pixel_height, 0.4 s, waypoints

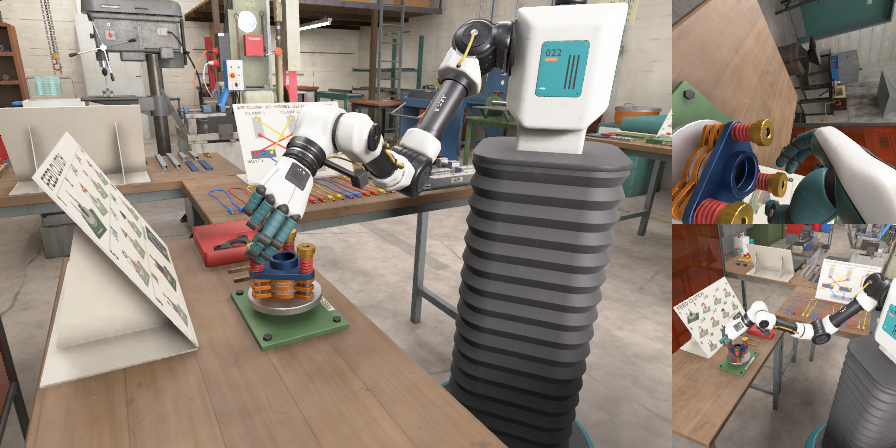R -117 249 618, -61 79 -8, 13 0 -99, 39, tips 15 20 124, 24 74 125, 6 74 125, -10 41 63, -21 40 56. Base. Camera 373, 0 33 95, 100 -1 0

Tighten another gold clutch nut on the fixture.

R256232146500500500499t500501500i500500500m500500500r500499502l500501502 B500500500
